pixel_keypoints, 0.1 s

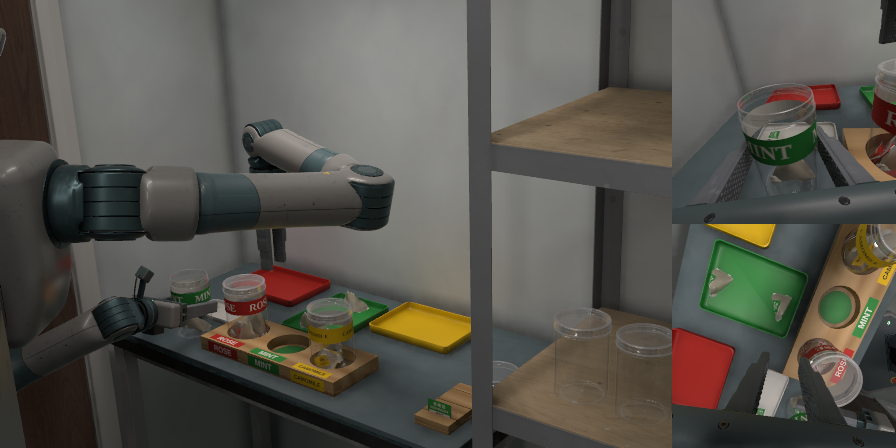R -130 75 2010, 5 95 31, -47 30 -83, 41. L -302 171 2073, 46 -4 89, 89 10 -45, 79. Base. Camera 871, -6 -95 -32

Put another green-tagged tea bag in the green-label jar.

R458507506472581504452595507 L325627500375621502343614499 B500500500
